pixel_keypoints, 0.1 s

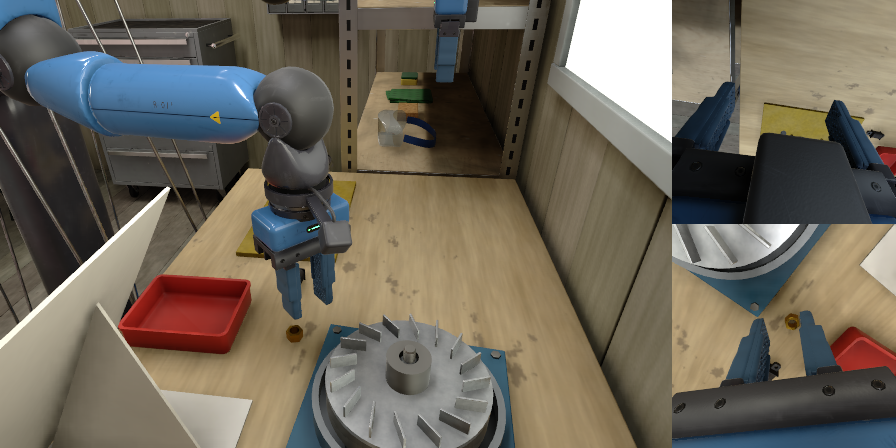R -33 87 528, 3 86 50, -81 31 -49, 32. L 195 -281 809, 2 86 50, -16 50 -85, 94. Base. Camera 424, -2 -86 -50

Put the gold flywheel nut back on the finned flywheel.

R451497561475608554440634556 L613157500 B500500500
